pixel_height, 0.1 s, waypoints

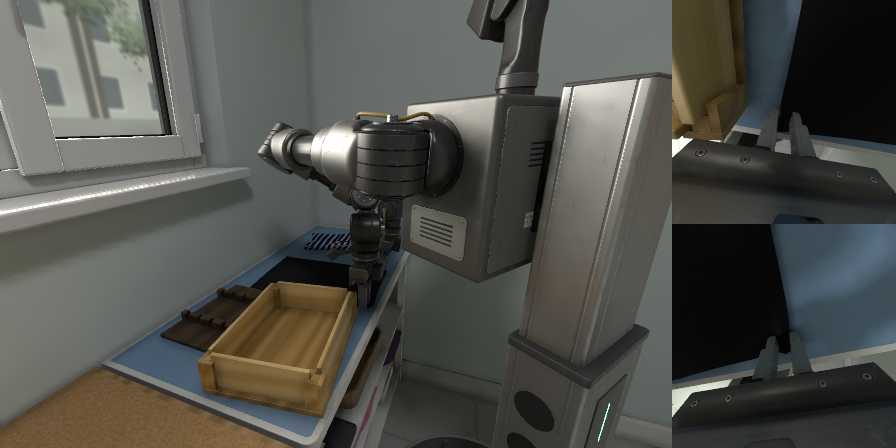R 142 440 924, -13 99 5, 38 0 92, 18. L 66 441 725, 0 100 1, 38 0 92, 18. Base. Camera 456, -1 29 96, 100 2 0

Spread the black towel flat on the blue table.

R382264024500500500501 L365301015497500494501 B500500500
